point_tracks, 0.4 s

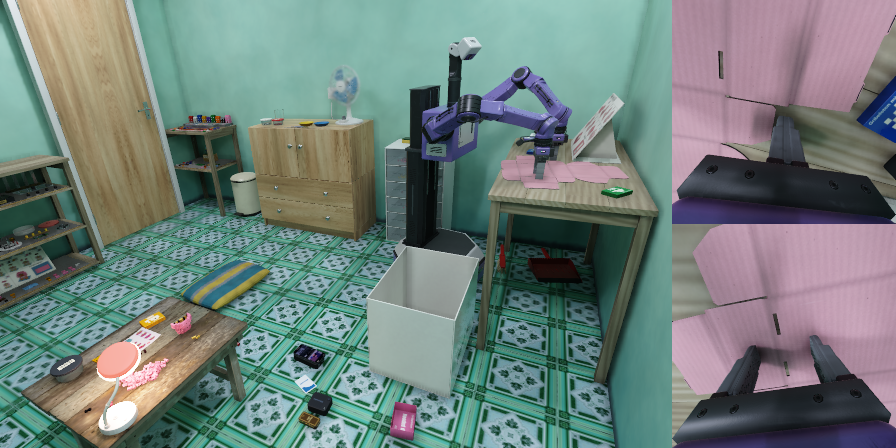R 871 -217 1616, 7 91 40, 34 -40 85, 70. L 1057 -320 1824, 7 91 41, 34 -40 85, 0. Base. Camera 950, -7 -91 -40
0: (541.2, 145.0, 1.567)
1: (538.4, 175.8, 1.577)
2: (535.9, 169.8, 1.654)
10: (556.3, 132.3, 1.775)
11: (551.8, 156.7, 1.832)
12: (552.5, 157.7, 1.815)
base: (0.000, 0.000, 0.000)

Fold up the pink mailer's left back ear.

0: (541.2, 146.3, 1.569)
1: (538.1, 177.1, 1.579)
2: (535.6, 170.9, 1.656)
10: (557.1, 130.6, 1.771)
11: (552.8, 155.7, 1.820)
12: (553.5, 156.4, 1.802)
